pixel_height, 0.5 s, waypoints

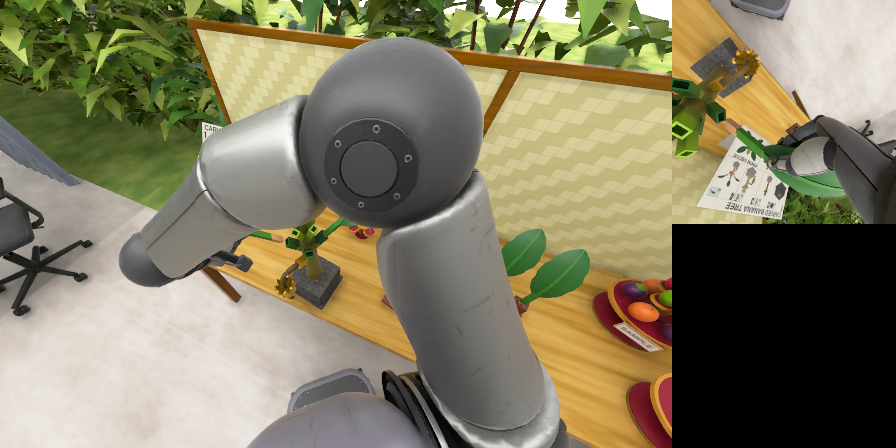R -204 383 274, 25 32 91, -46 87 -18, 3, tips 13 31 106, 17 48 106, 3 46 106, -11 45 103. Base. Camera 744, 0 79 62, 100 0 0

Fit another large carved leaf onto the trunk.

R243234352492500498497t499508498i500496498m500497499r500500500 B500499500
